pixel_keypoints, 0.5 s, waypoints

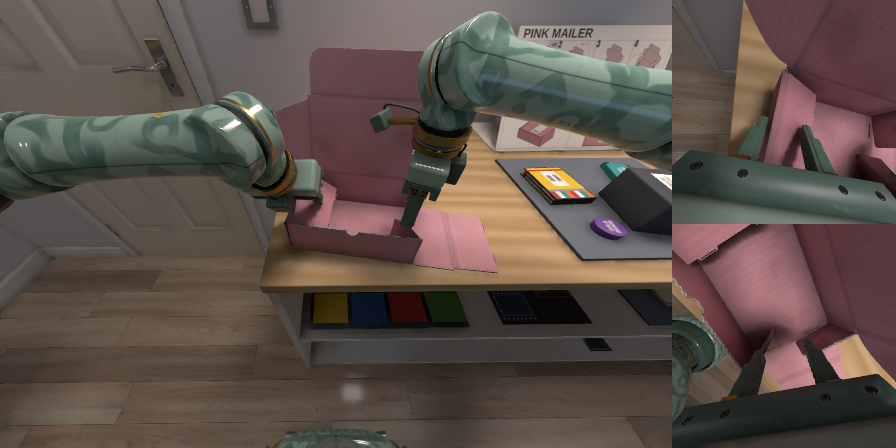R 133 -28 396, -1 65 76, 38 -70 60, 53. L -60 -49 430, 20 16 97, 98 4 -20, 44. Base. Head 0 49. Camera 1208, 0 -66 -75

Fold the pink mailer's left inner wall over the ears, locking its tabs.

R595387535569497525575461519 L448454591480479581453473564 B500500500 E498497
